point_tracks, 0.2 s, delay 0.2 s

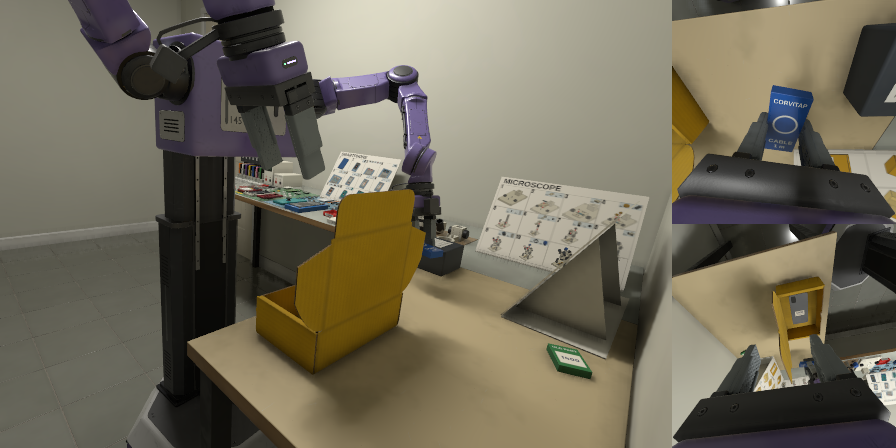R -56 -76 417, 21 82 53, -71 -24 66, 70. L 217 52 875, 5 100 3, 85 -5 53, 43. Base. Camera 1106, 9 -96 -25
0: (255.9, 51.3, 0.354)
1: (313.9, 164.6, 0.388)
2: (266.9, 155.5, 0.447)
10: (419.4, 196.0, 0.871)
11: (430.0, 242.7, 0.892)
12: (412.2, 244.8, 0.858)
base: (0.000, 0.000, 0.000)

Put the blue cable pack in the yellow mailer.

0: (256.1, 51.9, 0.354)
1: (314.2, 165.2, 0.387)
2: (267.1, 156.0, 0.446)
10: (393.1, 198.6, 0.790)
11: (404.2, 249.5, 0.811)
12: (388.1, 252.6, 0.779)
